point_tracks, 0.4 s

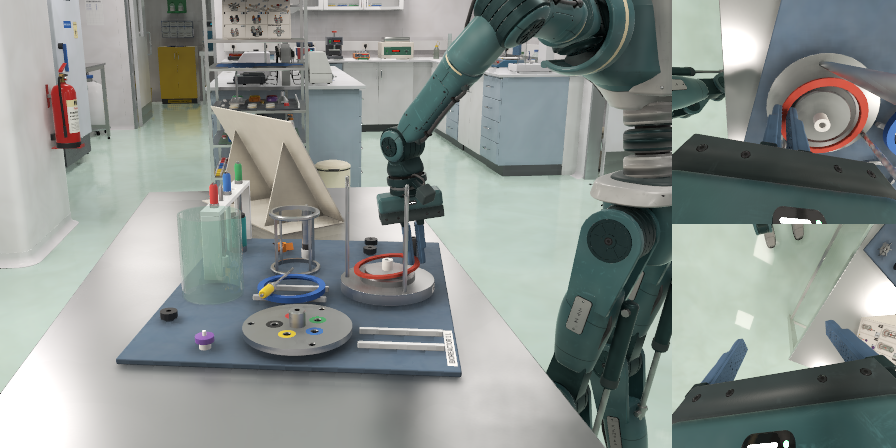R 412 -427 1721, 0 96 27, -73 19 -66, 110. L 145 59 1260, 14 95 26, -99 15 0, 8. Base. Camera 474, 0 -96 -27
0: (505.3, -1.2, 1.689)
1: (517.0, 49.2, 1.764)
2: (486.7, 50.6, 1.679)
10: (407.4, 191.3, 1.228)
11: (407.4, 256.8, 1.260)
12: (422.8, 254.4, 1.260)
base: (0.000, 0.000, 0.000)

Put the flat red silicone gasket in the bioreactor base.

0: (505.2, -1.1, 1.689)
1: (517.0, 49.3, 1.764)
2: (486.7, 50.7, 1.679)
10: (406.1, 197.1, 1.232)
11: (409.4, 261.9, 1.263)
12: (420.5, 260.0, 1.263)
